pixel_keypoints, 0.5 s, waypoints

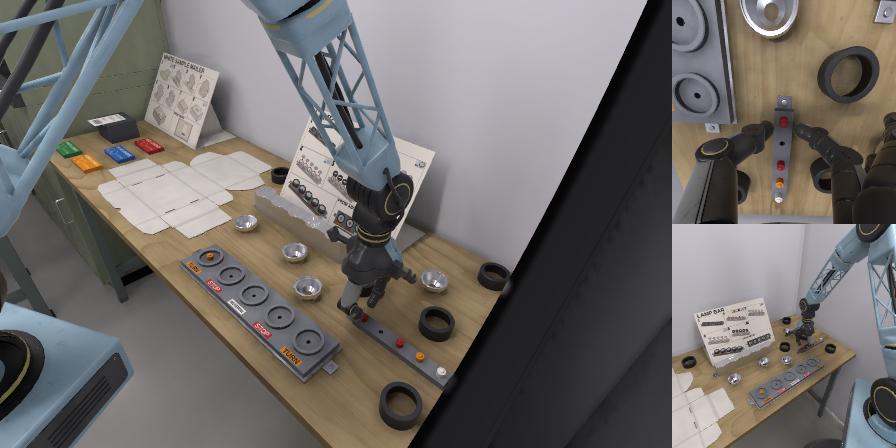R 59 167 776, -4 81 58, 68 -41 61, 26, tips 0 -26 176, 30 124 157, 0 23 178, -30 124 157. Camera 1487, 4 -81 -58

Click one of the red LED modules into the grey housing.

R533564513522636515534620509t500500500i500500500m500500500r500500500
